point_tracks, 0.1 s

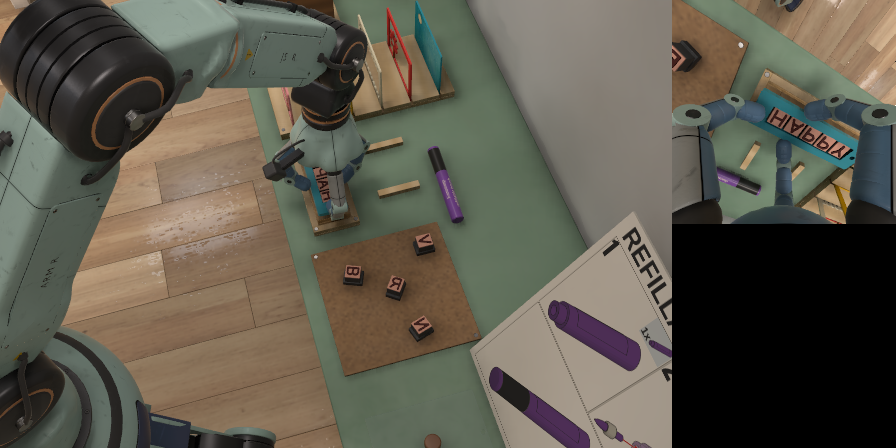R -12 -43 1108, 0 61 79, -25 -77 59, 45, tips 0 -29 132, 27 15 133, -27 15 133. Base. Camera 963, -7 -51 -86
0: (325.4, 130.3, 1.013)
1: (332.3, 209.3, 1.089)
2: (320.6, 174.3, 1.127)
3: (0.000, -0.029, 0.132)
4: (0.027, 0.015, 0.133)
5: (-0.027, 0.015, 0.133)
base: (0.000, 0.000, 0.000)

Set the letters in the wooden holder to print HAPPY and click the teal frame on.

0: (319.7, 133.0, 1.015)
1: (331.5, 206.0, 1.096)
2: (322.9, 179.4, 1.125)
4: (0.014, 0.013, 0.128)
5: (-0.014, 0.013, 0.128)
